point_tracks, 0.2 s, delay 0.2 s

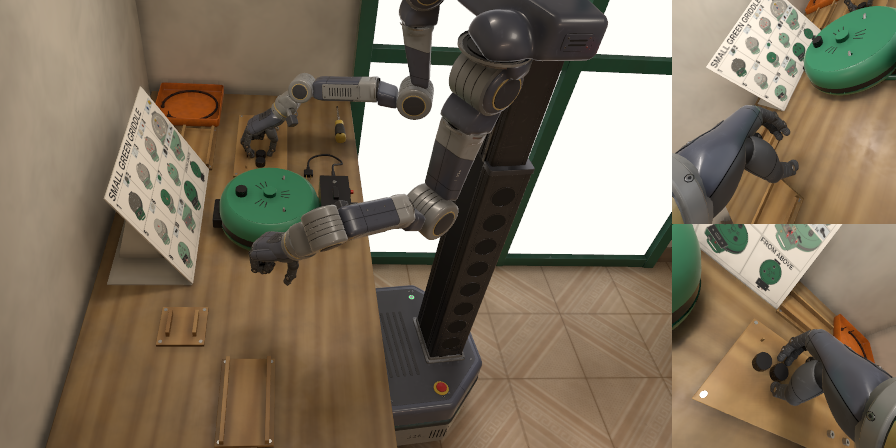R -217 -206 1733, -8 72 69, -100 -1 -9, 34, tips 15 22 125, 24 71 126, 6 71 125, -10 40 66, -22 39 60. L -122 99 1227, -8 72 69, 82 44 -36, 41, tips 15 -19 125, 24 -74 125, 6 -75 125, -10 -40 66, -21 -39 59. Base. Camera 1092, 8 -72 -69
0: (259.2, 116.1, 1.650)
1: (269.1, 151.5, 1.736)
2: (250.2, 151.1, 1.731)
3: (0.015, 0.022, 0.125)
4: (0.024, 0.071, 0.126)
5: (0.006, 0.071, 0.125)
6: (-0.010, 0.040, 0.066)
7: (-0.022, 0.039, 0.060)
10: (276.1, 229.7, 1.144)
11: (287.1, 278.8, 1.216)
12: (263.6, 264.8, 1.238)
13: (0.015, -0.019, 0.125)
14: (0.024, -0.074, 0.125)
15: (0.006, -0.075, 0.125)
16: (-0.010, -0.040, 0.066)
17: (-0.021, -0.039, 0.059)
base: (0.000, 0.000, 0.000)

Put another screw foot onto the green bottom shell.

0: (259.2, 116.4, 1.650)
1: (267.2, 151.7, 1.735)
2: (252.1, 151.3, 1.731)
3: (0.015, 0.028, 0.125)
4: (0.024, 0.065, 0.126)
5: (0.006, 0.066, 0.125)
7: (-0.021, 0.039, 0.060)
10: (276.2, 229.8, 1.144)
11: (287.2, 278.9, 1.216)
12: (263.7, 264.8, 1.238)
13: (0.015, -0.019, 0.124)
14: (0.024, -0.075, 0.125)
15: (0.006, -0.074, 0.126)
17: (-0.021, -0.039, 0.060)
